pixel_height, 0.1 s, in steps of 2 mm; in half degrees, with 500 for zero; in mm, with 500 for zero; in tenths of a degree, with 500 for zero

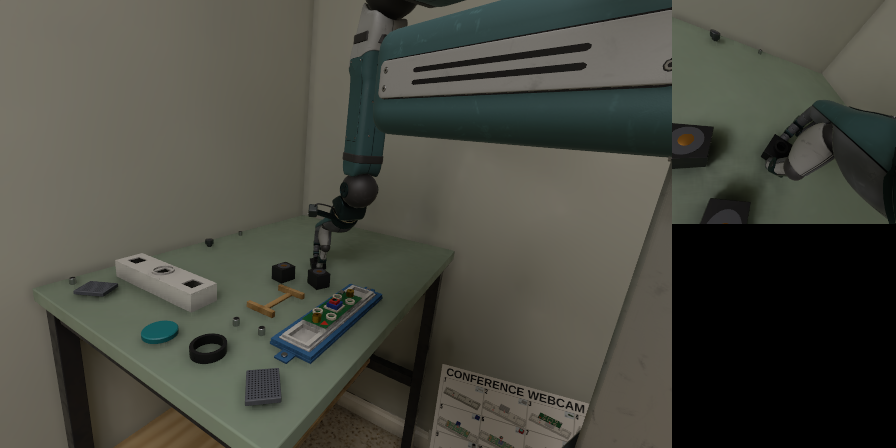R -20 313 791, -16 99 -4, -26 -1 97, 18, tips 16 24 124, 15 69 125, 6 44 63. Base. Camera 1133, 2 26 96, 100 -8 0

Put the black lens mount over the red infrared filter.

R317260410503486490485t500510498i502490498m500500500 B500500500
